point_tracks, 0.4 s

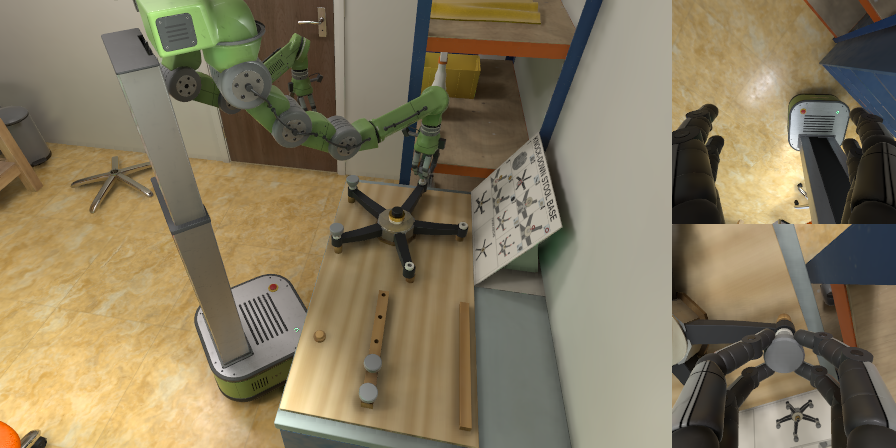R 291 -176 1427, 2 72 70, 52 -60 61, 18, tips 20 -16 146, 18 18 146, -18 17 146, -18 -17 146. L -126 -426 1666, 2 72 69, 48 60 -64, 126, tips 18 74 147, 18 -74 147, -18 -74 147, -18 74 147. Base. Camera 991, -2 -72 -70
0: (427.8, 138.5, 1.344)
1: (420.9, 172.6, 1.416)
2: (425.4, 166.6, 1.438)
3: (0.020, -0.016, 0.146)
4: (0.018, 0.018, 0.146)
5: (-0.018, 0.017, 0.146)
6: (-0.018, -0.017, 0.146)
10: (299.9, 83.0, 1.583)
11: (310.7, 121.0, 1.620)
12: (294.3, 104.3, 1.713)
13: (0.018, 0.074, 0.147)
14: (0.018, -0.074, 0.147)
15: (-0.018, -0.074, 0.147)
16: (-0.018, 0.074, 0.147)
base: (0.000, 0.000, 0.000)

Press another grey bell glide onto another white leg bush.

0: (427.3, 141.5, 1.351)
1: (421.4, 174.0, 1.428)
2: (424.1, 170.4, 1.441)
3: (0.018, -0.002, 0.141)
4: (0.021, -0.002, 0.138)
5: (-0.015, -0.004, 0.137)
6: (-0.015, 0.004, 0.137)
10: (299.9, 83.0, 1.583)
11: (310.6, 121.0, 1.619)
12: (294.3, 104.2, 1.713)
